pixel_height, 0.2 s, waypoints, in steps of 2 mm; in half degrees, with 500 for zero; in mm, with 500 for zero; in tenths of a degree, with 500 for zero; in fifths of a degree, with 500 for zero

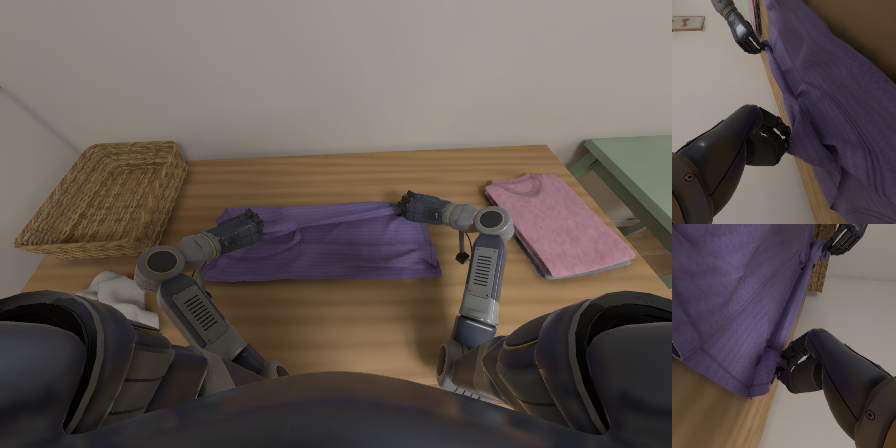R 228 552 409, 0 61 79, -100 0 0, 0, tips 17 46 122, 21 62 126, 4 58 125, -13 54 122, -27 55 109. L -234 519 317, -16 61 78, -98 0 -21, 0, tips 16 -54 119, 26 -60 126, 5 -50 122, -12 -51 122, -28 -53 109. Base. Head 0 58. Camera 1408, 0 85 53, 100 0 0

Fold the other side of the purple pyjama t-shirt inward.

R409207424494500500500t499508497i499487495m501497499r500500500l500500500 L250229438495500499500t504481488i494522491m500502499r500500500l500500500 B500500500
